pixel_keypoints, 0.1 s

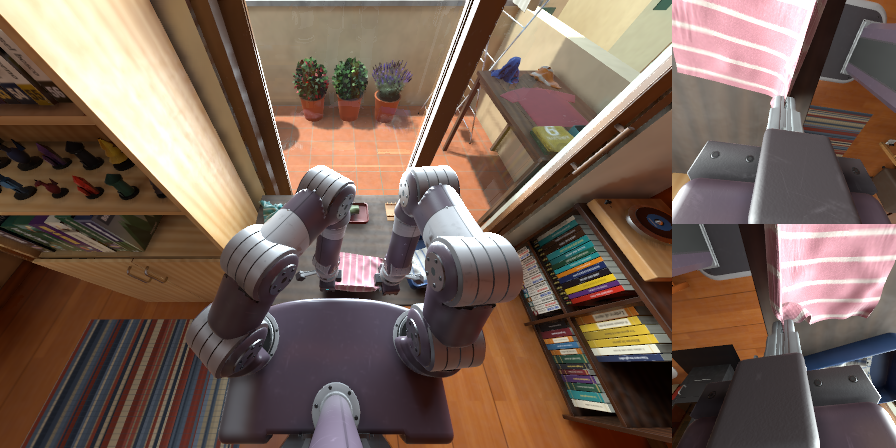R 173 233 816, 0 54 84, -5 -84 54, 3. L -27 223 827, 0 53 85, -2 85 -53, 2. Base. Head 0 57. Camera 895, 0 -54 -84

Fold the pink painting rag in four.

R554570500548594496546581503 L491563502492588498493575505 B500500500 E499500
